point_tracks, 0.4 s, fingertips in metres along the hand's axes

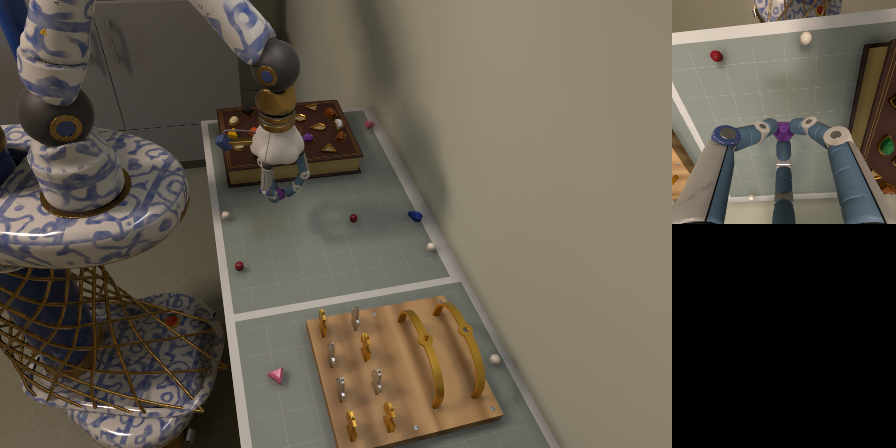R -108 -63 909, -7 70 71, 34 -65 67, 17, tips 0 -17 146, 14 8 147, -16 9 146. Base. Camera 711, 7 -69 -72
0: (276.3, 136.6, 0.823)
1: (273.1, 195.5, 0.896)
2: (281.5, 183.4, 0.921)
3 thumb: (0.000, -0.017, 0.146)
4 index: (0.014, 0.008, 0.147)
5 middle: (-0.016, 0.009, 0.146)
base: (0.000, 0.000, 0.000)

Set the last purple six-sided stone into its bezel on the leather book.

0: (286.0, 99.0, 0.900)
1: (283.7, 153.6, 0.979)
2: (288.7, 147.6, 0.994)
3 thumb: (0.000, -0.011, 0.144)
4 index: (0.007, 0.003, 0.143)
5 middle: (-0.009, 0.005, 0.143)
